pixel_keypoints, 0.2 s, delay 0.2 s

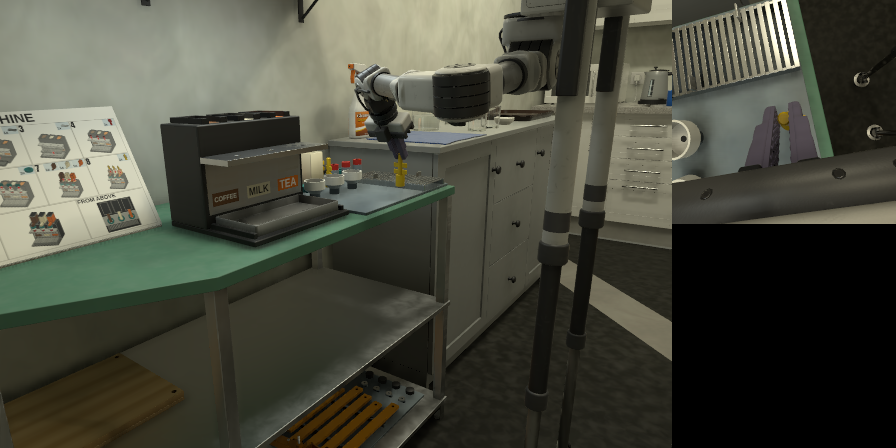R 169 -185 1312, 38 66 65, 78 15 -61, 11. Base. Camera 1103, -3 -96 -27

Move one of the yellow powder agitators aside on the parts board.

R548356506559407503566409508 B500500500
